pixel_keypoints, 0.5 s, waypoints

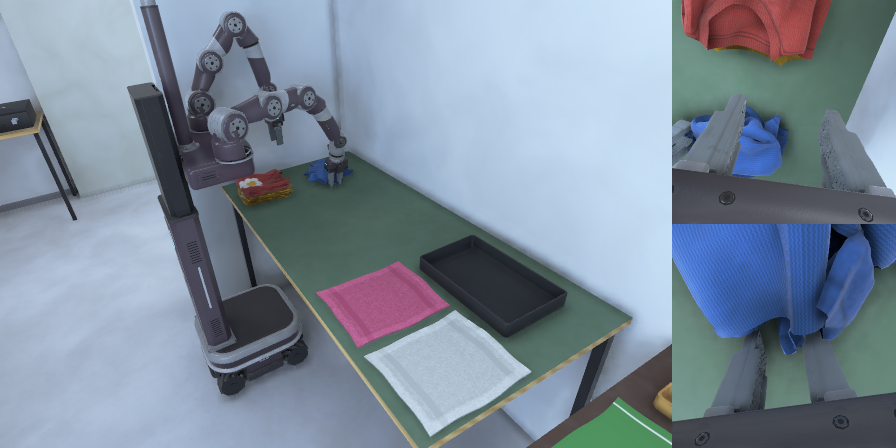R -4 -193 1921, -5 73 68, 87 -31 40, 32. L -262 -373 1875, 9 85 53, -49 -42 76, 60. Base. Camera 1629, -7 -85 -52

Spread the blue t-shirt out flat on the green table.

R500404501 L436334500 B500500500
